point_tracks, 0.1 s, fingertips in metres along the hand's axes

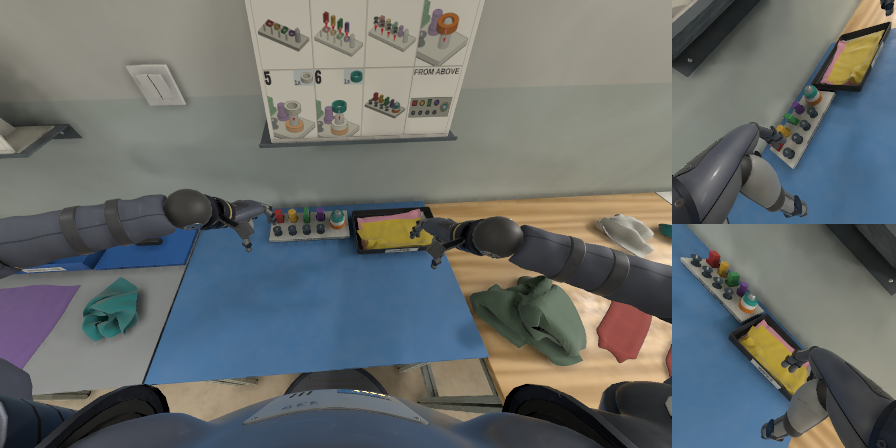R 240 67 607, 0 62 79, -28 -76 59, 84, tips 15 -3 125, 24 96 125, 6 97 126, -10 40 66, -21 39 59. L -205 25 608, 0 62 79, -43 71 -56, 85, tips 15 4 125, 23 -97 126, 6 -96 126, -10 -40 66, -21 -39 59. Base. Head 0 52. Camera 659, 0 -62 -79
0: (439.7, 220.2, 0.513)
1: (434.0, 264.5, 0.576)
2: (414.2, 232.8, 0.638)
3 thumb: (0.015, -0.003, 0.125)
4 index: (0.024, 0.096, 0.125)
5 middle: (0.006, 0.097, 0.126)
6 ring: (-0.010, 0.040, 0.066)
7 little: (-0.021, 0.039, 0.059)
10: (245.8, 201.8, 0.514)
11: (247.1, 247.2, 0.579)
12: (271.1, 218.8, 0.638)
13 thumb: (0.015, 0.004, 0.125)
14 index: (0.023, -0.097, 0.126)
15 middle: (0.006, -0.096, 0.126)
16 ring: (-0.010, -0.040, 0.066)
17 little: (-0.021, -0.039, 0.059)
base: (0.000, 0.000, 0.000)
head: (0.000, 0.907)

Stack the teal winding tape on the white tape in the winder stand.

0: (455.7, 216.8, 0.497)
1: (448.1, 262.9, 0.560)
2: (426.2, 230.3, 0.623)
4 index: (0.024, 0.096, 0.126)
7 little: (-0.022, 0.039, 0.059)
10: (245.7, 201.8, 0.514)
11: (247.0, 247.2, 0.579)
12: (271.0, 218.8, 0.638)
16 ring: (-0.010, -0.040, 0.065)
head: (0.001, 0.907)
